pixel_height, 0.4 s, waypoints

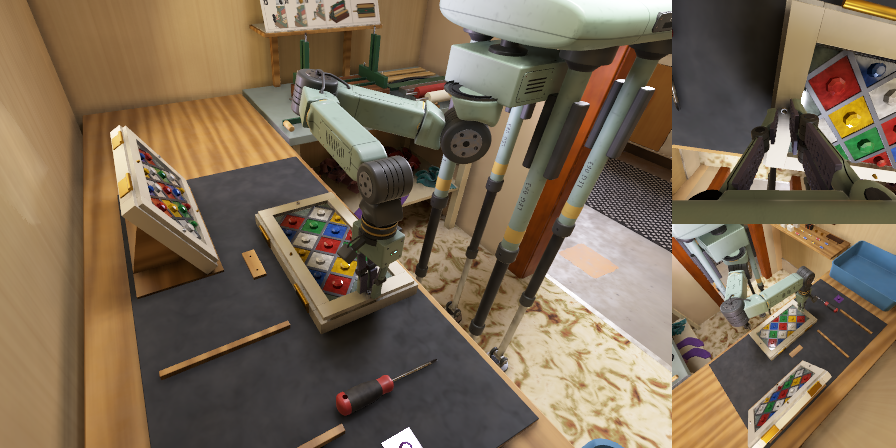R 86 554 516, 0 100 0, -62 0 79, 15. Base. Camera 622, 2 61 79, 100 -3 0

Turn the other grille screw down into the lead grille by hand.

R368284068500392500500 B500500500
